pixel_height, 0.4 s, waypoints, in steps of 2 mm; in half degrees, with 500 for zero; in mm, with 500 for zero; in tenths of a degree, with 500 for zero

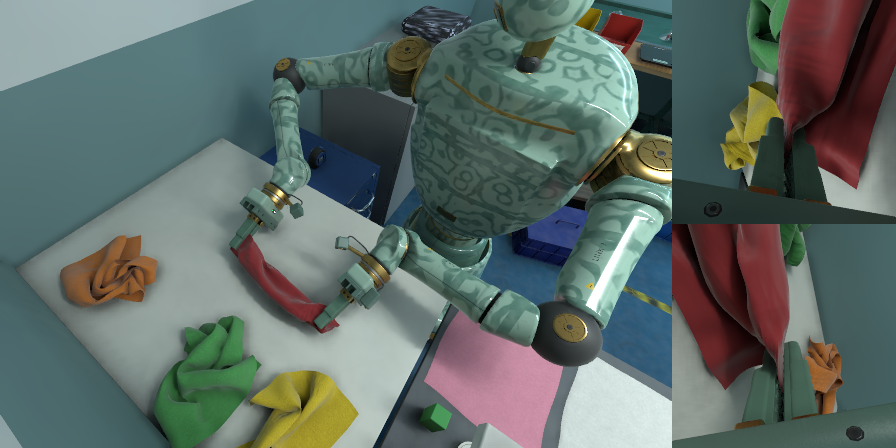R -200 577 377, -55 33 -77, -22 -94 -25, 3. L -4 576 205, -71 32 -63, 21 95 25, 3. Base. Camera 1405, 3 79 61, 100 -4 0

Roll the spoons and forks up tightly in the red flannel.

R236240419496500504499 L322317419495499503499 B500500500
